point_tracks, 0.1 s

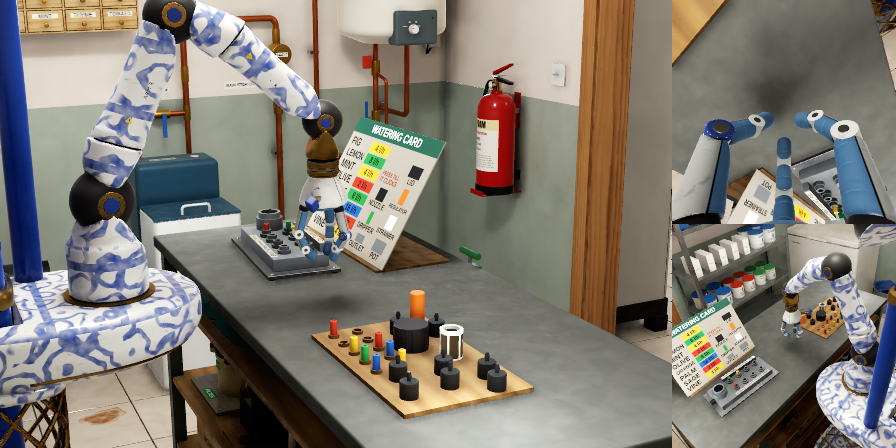R -22 52 1847, 1 96 26, -74 -17 66, 29, tips 0 -22 146, 19 11 146, -20 12 146. Base. Camera 620, -2 -97 -25
0: (322.5, 189.0, 1.815)
1: (333.1, 253.1, 1.831)
2: (314.3, 248.3, 1.863)
3: (0.000, -0.022, 0.146)
4: (0.019, 0.011, 0.146)
5: (-0.020, 0.012, 0.146)
base: (0.000, 0.000, 0.000)

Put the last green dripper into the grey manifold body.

0: (329.6, 199.8, 1.756)
1: (340.6, 266.1, 1.771)
2: (320.9, 261.0, 1.803)
